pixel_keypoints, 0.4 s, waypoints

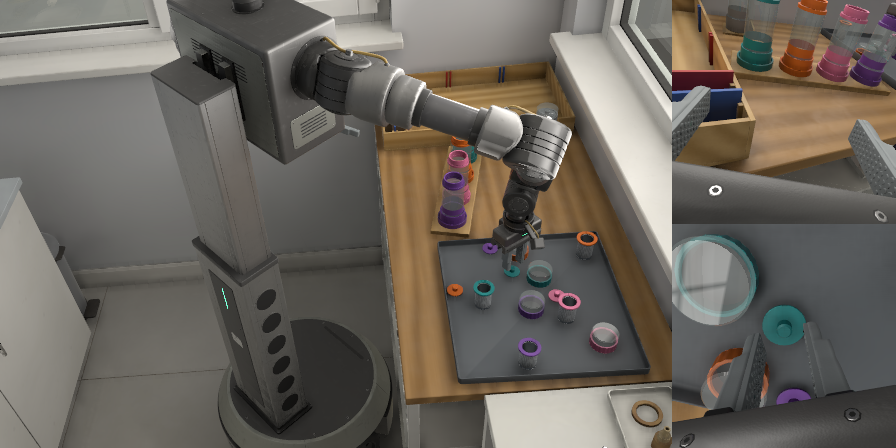R 424 89 1711, 8 73 67, -84 42 -35, 31. L 81 -299 2078, 90 35 -24, -43 64 -64, 110. Base. Camera 1305, -9 -73 -68

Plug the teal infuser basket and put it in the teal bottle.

R678509508682556508666570508 L490326500 B500500500
